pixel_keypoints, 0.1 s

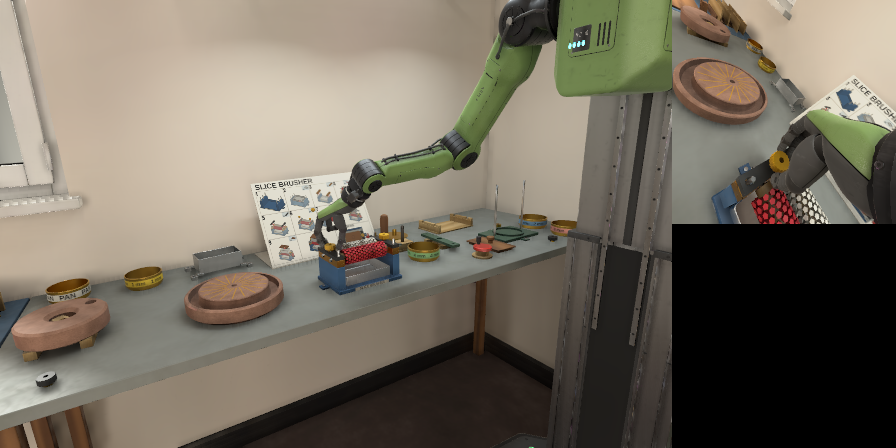R -13 55 1055, 2 95 30, -87 -13 47, 30, tips 15 24 124, 23 70 125, 6 69 125, -10 41 60. Base. Camera 438, -5 -97 -25

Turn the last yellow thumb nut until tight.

R496467495504531502485526495t500500500i501500500m500500500r500500502 B500500500
